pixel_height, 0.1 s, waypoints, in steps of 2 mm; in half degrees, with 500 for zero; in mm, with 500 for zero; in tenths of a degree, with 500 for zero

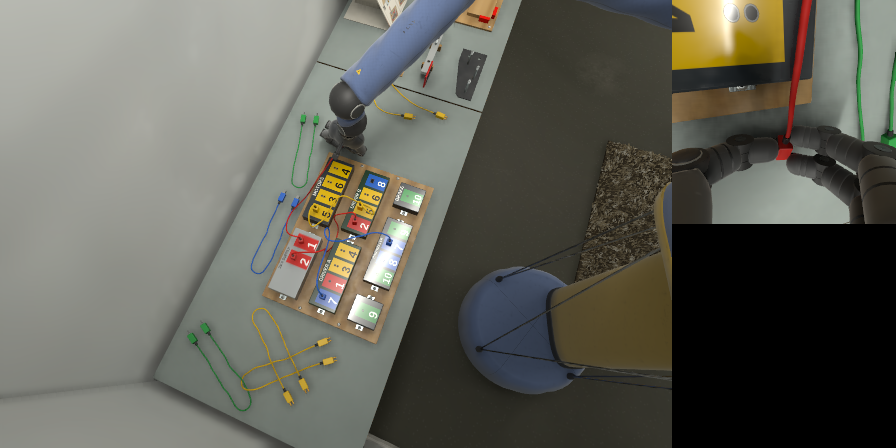R -37 1142 661, -12 94 31, -85 -27 46, 7, tips 0 -16 158, 15 14 160, -15 14 160. Base. Camera 2005, -5 95 32, 100 5 0

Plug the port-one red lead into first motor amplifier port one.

R341142433500500500493t500517490i500485492m500486492 B500500500
